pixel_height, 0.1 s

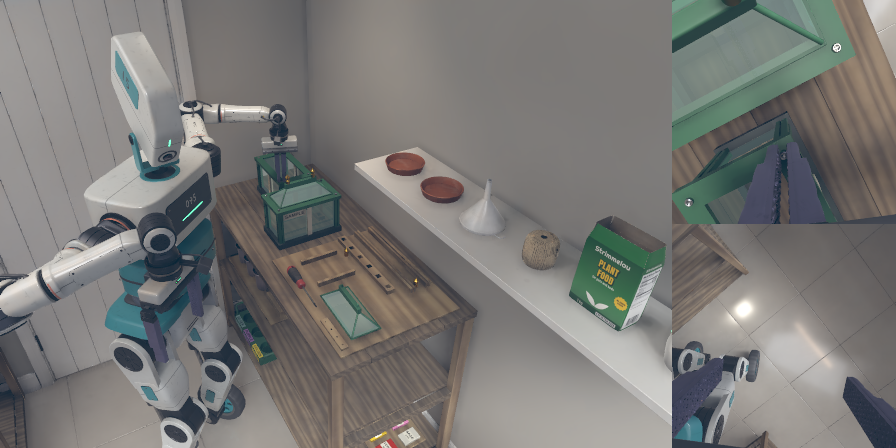R -332 817 797, 0 100 0, -32 0 -95, 128. L -211 987 1773, -1 100 -1, -98 -1 -17, 8. Base. Camera 1159, 0 56 83, 100 0 0

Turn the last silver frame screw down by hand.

R180331342 L280177172499554500492
